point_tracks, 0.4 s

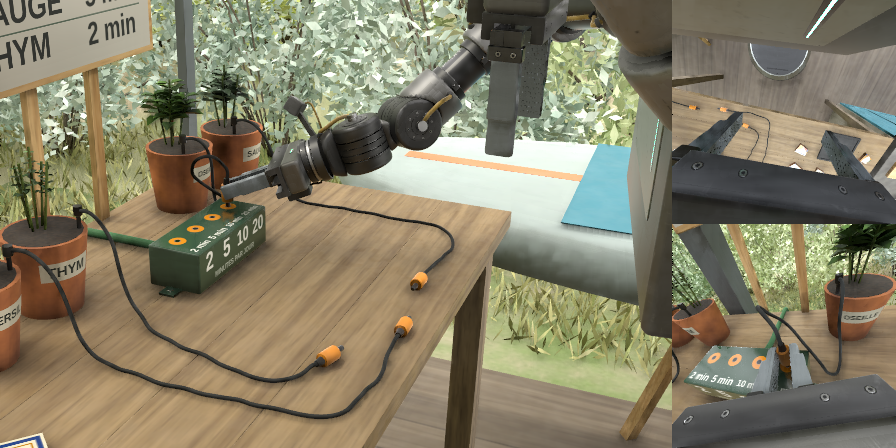R -156 -54 1345, -93 30 19, 7 -38 92, 16. L 147 -85 734, -2 92 39, -38 35 -86, 110. Camera 562, 2 -92 -39
0: (305.2, 161.9, 1.322)
1: (228.8, 191.2, 1.329)
2: (233.1, 182.9, 1.362)
10: (531.1, -32.4, 0.687)
11: (497.8, 140.6, 0.678)
12: (530.2, 100.5, 0.789)

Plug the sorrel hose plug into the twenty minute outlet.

0: (304.5, 179.0, 1.333)
1: (230.0, 206.8, 1.347)
2: (232.3, 202.0, 1.365)
10: (528.0, -31.9, 0.688)
11: (495.1, 140.9, 0.679)
12: (527.8, 100.9, 0.790)
